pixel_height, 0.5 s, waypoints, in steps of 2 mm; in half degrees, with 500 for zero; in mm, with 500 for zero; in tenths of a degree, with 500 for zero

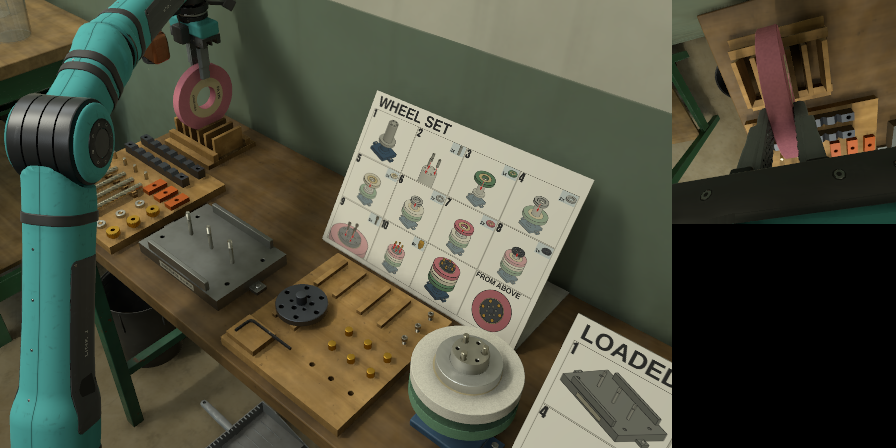R -296 635 1329, 0 100 0, 74 0 -68, 20. Base. Camera 1644, 0 62 78, 100 0 0

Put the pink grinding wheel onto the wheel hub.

R202045539507539504480 B500500500
